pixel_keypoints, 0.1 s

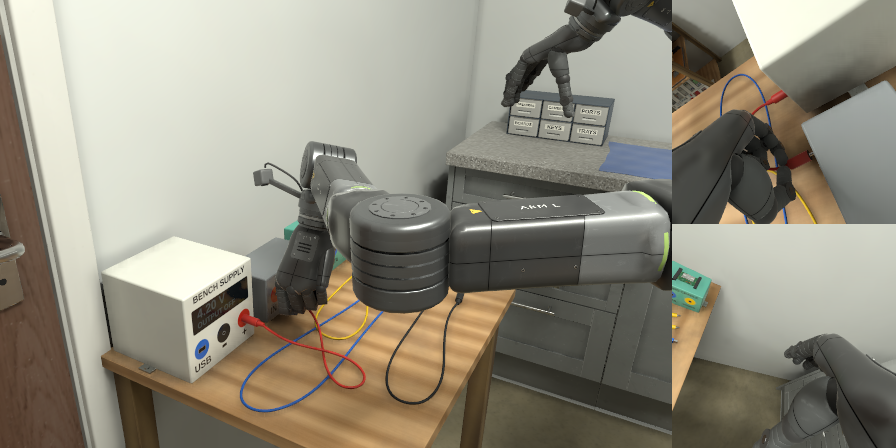R 348 -206 1001, -1 92 39, -66 -30 69, 96, tips 15 -12 123, 21 106 124, 4 106 125, -13 107 122, -28 104 102. L -54 128 896, 6 75 66, 39 -63 68, 0, tips 16 -38 107, 19 -52 108, 7 -45 63, -10 -43 57, -22 -42 51. Base. Camera 501, 1 -92 -39

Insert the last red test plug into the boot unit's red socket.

R709213500730330500670314500t500500500 L453535500464611500459625500t502488493i502511493m500500500r500500500l500500500 B500500500
